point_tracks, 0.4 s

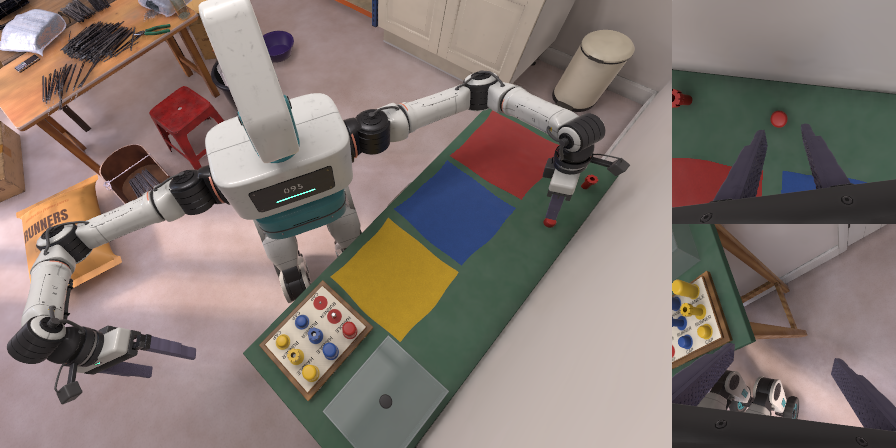R -380 313 775, 48 46 75, -86 42 30, 128. L 569 -46 895, 30 53 79, -49 80 -35, 46. Base. Camera 1702, -10 -45 -89
0: (115.5, 352.5, 0.686)
1: (190.6, 351.6, 0.753)
2: (143.9, 371.3, 0.797)
10: (564.2, 176.1, 0.800)
11: (550.3, 215.5, 0.883)
12: (556.9, 195.7, 0.907)
base: (0.000, 0.000, 0.000)

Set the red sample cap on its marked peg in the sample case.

0: (115.6, 352.6, 0.686)
1: (190.7, 351.7, 0.753)
2: (144.0, 371.4, 0.797)
10: (561.8, 190.1, 0.848)
11: (549.3, 226.1, 0.931)
12: (555.6, 207.0, 0.954)
